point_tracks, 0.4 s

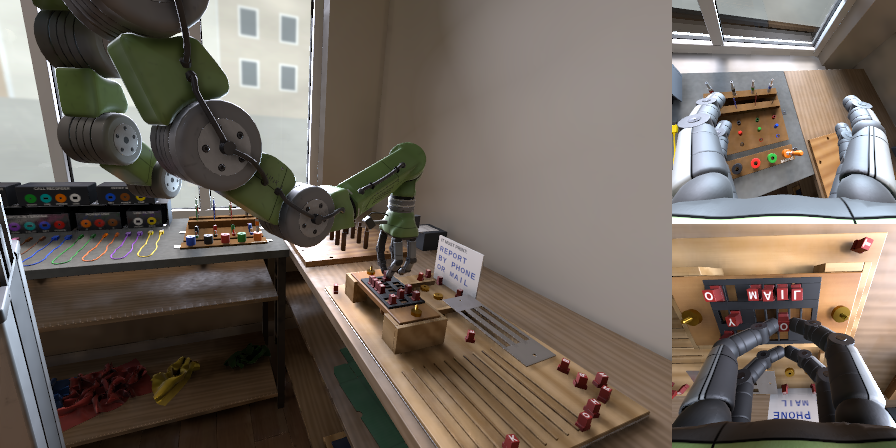R 140 111 757, -5 96 28, -36 -28 89, 7, tips 18 -12 147, 18 12 147, -18 6 146, -18 -6 146. L -400 -280 1168, 6 38 92, 98 -22 2, 126, tips 18 74 147, 18 -74 147, -18 -74 147, -18 74 147. Base. Camera 425, 5 -96 -27
0: (398.3, 221.0, 0.724)
1: (395.9, 271.1, 0.745)
2: (389.9, 266.5, 0.770)
3: (0.018, -0.012, 0.147)
4: (0.018, 0.012, 0.147)
5: (-0.018, 0.006, 0.146)
6: (-0.018, -0.006, 0.146)
10: (214.4, 126.6, 1.058)
11: (247.1, 143.9, 1.170)
12: (208.6, 152.3, 1.167)
13: (0.018, 0.074, 0.147)
14: (0.018, -0.074, 0.147)
15: (-0.018, -0.074, 0.147)
16: (-0.018, 0.074, 0.147)
base: (0.000, 0.000, 0.000)

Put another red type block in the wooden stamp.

0: (398.7, 223.5, 0.722)
1: (394.7, 272.5, 0.749)
2: (390.4, 268.9, 0.767)
3: (0.018, -0.006, 0.144)
4: (0.018, 0.002, 0.143)
5: (-0.018, -0.001, 0.143)
6: (-0.018, 0.000, 0.143)
10: (214.4, 126.7, 1.058)
11: (247.1, 143.9, 1.170)
12: (208.6, 152.3, 1.167)
